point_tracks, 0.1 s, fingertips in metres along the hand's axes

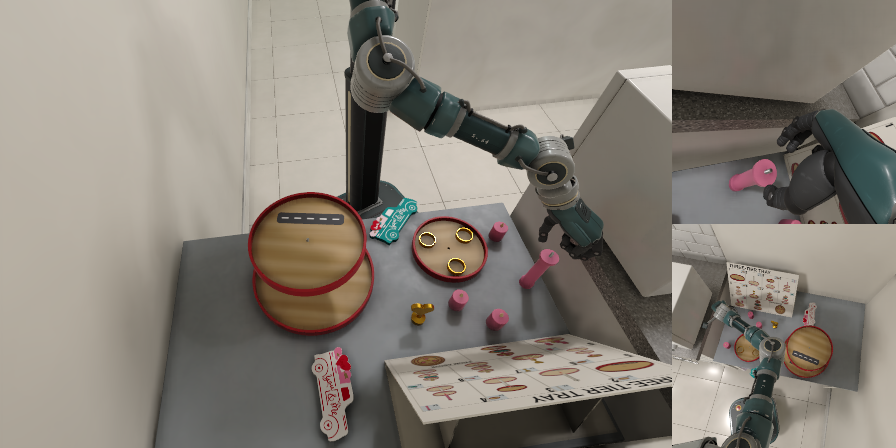R 465 41 744, 3 59 81, 85 41 -33, 50, tips 15 14 124, 24 79 125, 6 79 125, -10 40 66, -22 39 60. Base. Camera 1579, -3 -58 -81
0: (591.1, 206.9, 0.647)
1: (542.1, 235.9, 0.755)
2: (577.7, 250.3, 0.732)
3 thumb: (0.015, 0.014, 0.124)
4 index: (0.024, 0.079, 0.125)
5 middle: (0.006, 0.079, 0.125)
6 ring: (-0.010, 0.040, 0.066)
7 little: (-0.022, 0.039, 0.060)
base: (0.000, 0.000, 0.000)

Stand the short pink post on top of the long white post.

0: (589.8, 208.8, 0.650)
1: (541.3, 237.4, 0.758)
2: (576.6, 251.9, 0.735)
3 thumb: (0.015, 0.015, 0.124)
7 little: (-0.021, 0.039, 0.059)
